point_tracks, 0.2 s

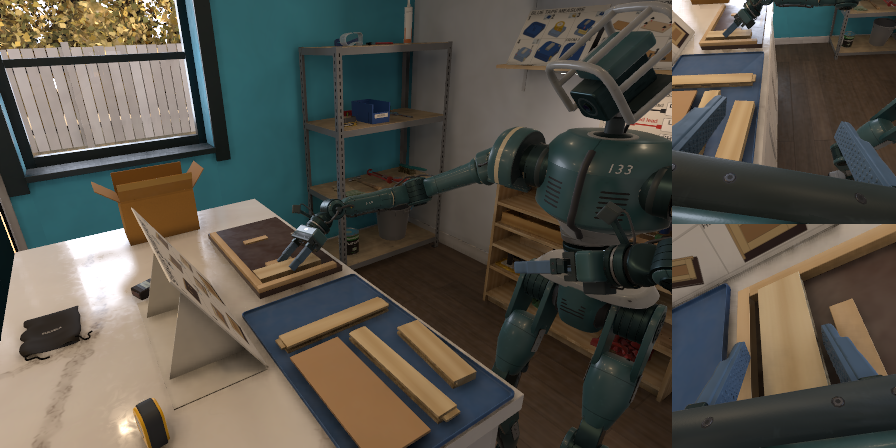R -137 110 1207, -61 74 -27, -51 -11 85, 73. L 377 77 765, -46 10 88, 89 3 46, 110. Base. Camera 626, -3 -92 -40
0: (313.3, 230.3, 1.240)
1: (293.9, 264.8, 1.167)
2: (280.3, 258.7, 1.246)
10: (612.8, 264.7, 0.659)
11: (566.3, 264.9, 0.795)
12: (519.0, 266.4, 0.735)
base: (0.000, 0.000, 0.000)

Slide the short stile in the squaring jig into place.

0: (314.7, 231.4, 1.231)
1: (295.3, 266.0, 1.158)
2: (281.5, 260.1, 1.237)
10: (612.8, 264.8, 0.659)
11: (566.3, 265.0, 0.795)
12: (519.0, 266.5, 0.735)
